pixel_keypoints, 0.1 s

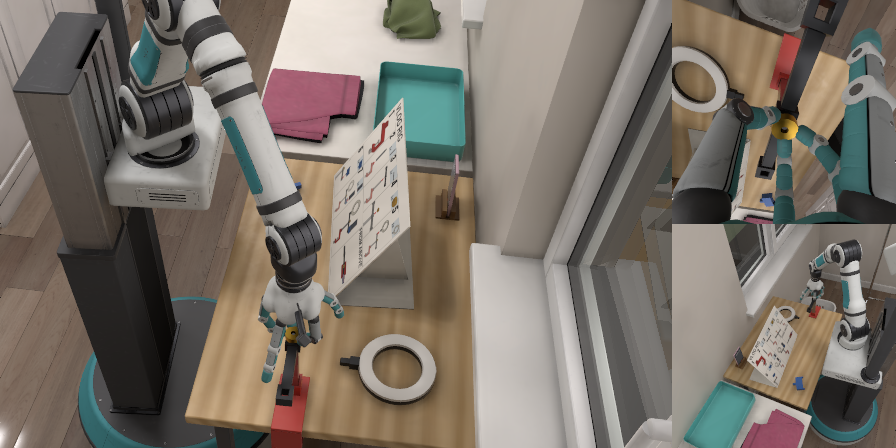R -76 195 1259, -4 69 72, -74 -51 44, 24, tips 0 -20 146, 97 -32 142, 12 17 145, -11 16 145, -89 -29 145. Base. Camera 2045, 4 -69 -72

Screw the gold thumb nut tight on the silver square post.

R457598500468671500446650500t500500499i502499499m500500500r501501500l499500500 B500500500
